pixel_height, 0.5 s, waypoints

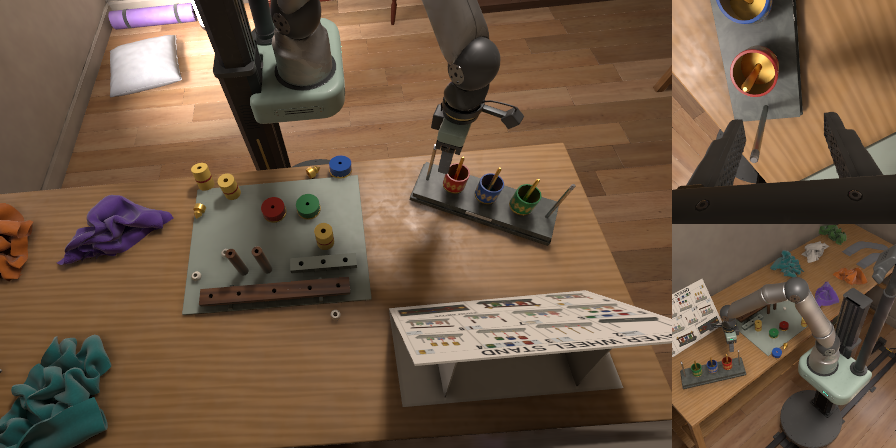R 191 652 498, 2 100 -1, -41 0 -91, 62. Base. Camera 833, -6 88 47, 100 6 0

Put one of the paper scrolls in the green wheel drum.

R377176201500500502494 B500500500
